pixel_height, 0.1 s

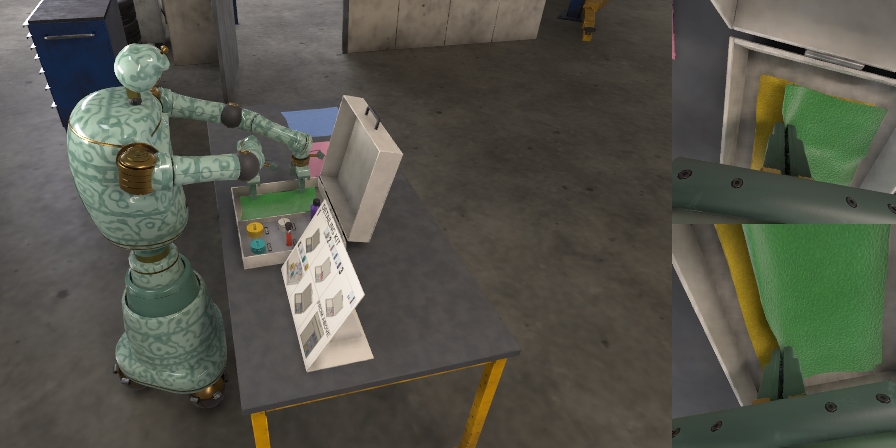R -302 1113 1607, 0 100 -1, 25 -1 -97, 2. L -118 1113 1654, 0 100 0, 25 0 -97, 2. Base. Camera 1160, 1 61 79, 100 -1 0

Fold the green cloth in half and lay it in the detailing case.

R253195036501500500501 L300189036500500500501 B500500500
